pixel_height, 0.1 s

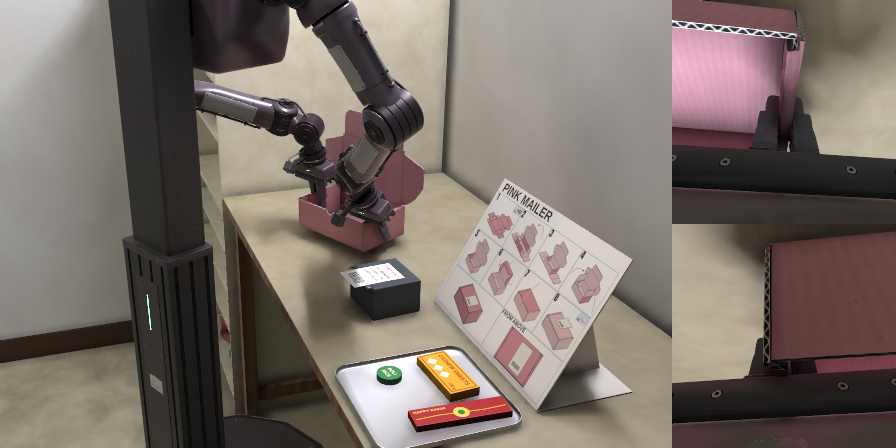R 111 784 1816, 37 85 38, -71 -1 71, 9. L -44 762 1971, 12 98 14, -71 -1 70, 9. Base. Camera 827, 0 38 92, 100 0 0

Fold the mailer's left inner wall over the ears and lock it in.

R383234042500500499491 L319202066498500500496 B497503494
